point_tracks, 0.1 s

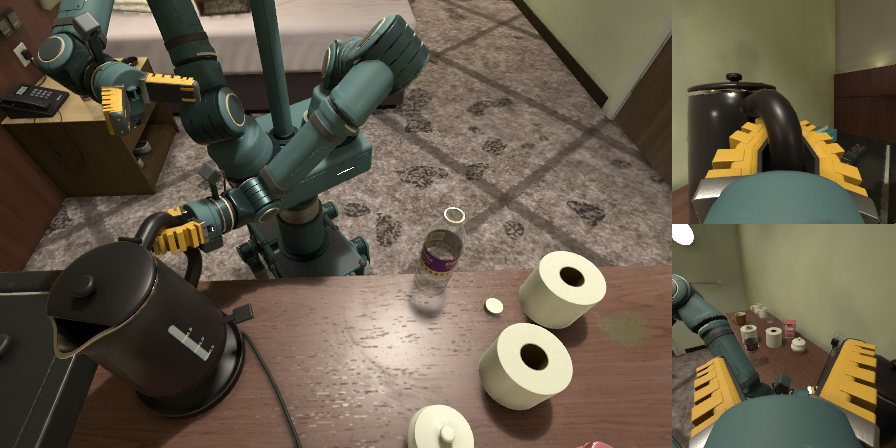R -242 -163 508, 86 43 -28, -49 55 -67, 87. L -282 22 558, -70 34 -62, -71 -36 60, 0. Camera 1622, -2 -62 -78
0: (105.2, 80.1, 0.541)
1: (192.2, 95.5, 0.544)
2: (130.2, 121.4, 0.472)
10: (221.9, 212.1, 0.632)
11: (149.6, 235.0, 0.564)
12: (154.9, 240.0, 0.552)

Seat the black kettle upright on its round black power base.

0: (105.3, 79.9, 0.542)
1: (192.3, 95.2, 0.544)
2: (130.3, 121.0, 0.473)
10: (225.6, 222.7, 0.646)
11: (155.2, 245.4, 0.577)
12: (160.4, 250.4, 0.565)
